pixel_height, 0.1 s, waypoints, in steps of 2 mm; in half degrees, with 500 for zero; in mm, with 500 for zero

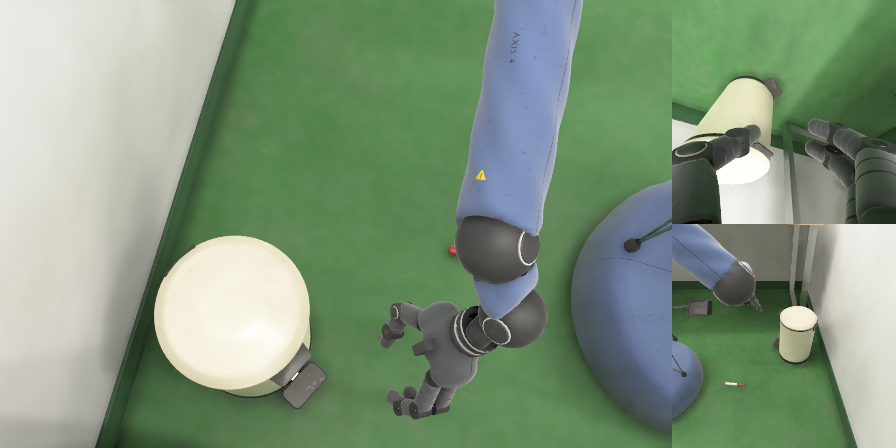R 114 985 81, -41 90 -15, 23 -6 -97, 59, tips 0 -42 175, 15 39 173, -15 39 173. Camera 1411, 2 96 29, 100 -3 0

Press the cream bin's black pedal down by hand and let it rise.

R375389195499500501507t500497496i500504500m500504500
